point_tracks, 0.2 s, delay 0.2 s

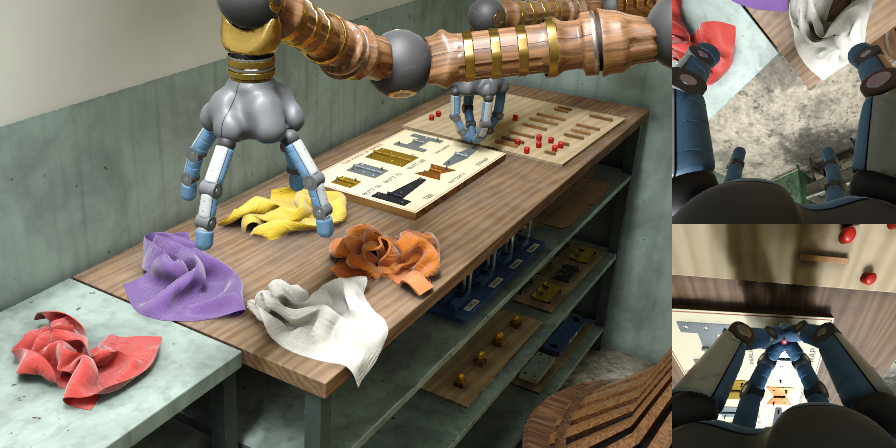R 330 -212 2087, -3 90 44, 24 43 -87, 7, tips 0 -13 178, 14 0 178, 0 13 178, -13 0 178. L -111 -23 1184, -2 90 43, 49 -36 79, 195, tips 0 110 179, 110 0 179, 0 -110 179, -110 0 179. Base. Camera 746, 2 -90 -43
0: (478.4, 85.1, 2.034)
1: (471.4, 132.0, 2.098)
2: (475.6, 135.9, 2.075)
3: (0.000, -0.013, 0.178)
4: (0.014, 0.000, 0.178)
5: (0.000, 0.013, 0.178)
6: (-0.013, 0.000, 0.178)
10: (251.4, 121.1, 1.132)
11: (295.0, 180.0, 1.269)
12: (204.7, 235.7, 1.098)
13: (0.000, 0.110, 0.179)
14: (0.110, 0.000, 0.179)
15: (0.000, -0.110, 0.179)
16: (-0.110, 0.000, 0.179)
base: (0.000, 0.000, 0.000)

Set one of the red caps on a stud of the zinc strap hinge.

0: (478.3, 87.8, 2.037)
1: (471.9, 135.2, 2.097)
2: (475.1, 138.0, 2.080)
3: (0.000, 0.009, 0.163)
4: (-0.018, 0.000, 0.154)
5: (0.000, -0.019, 0.154)
6: (0.019, 0.000, 0.154)
10: (251.6, 121.0, 1.132)
11: (295.1, 180.0, 1.269)
12: (204.7, 235.6, 1.098)
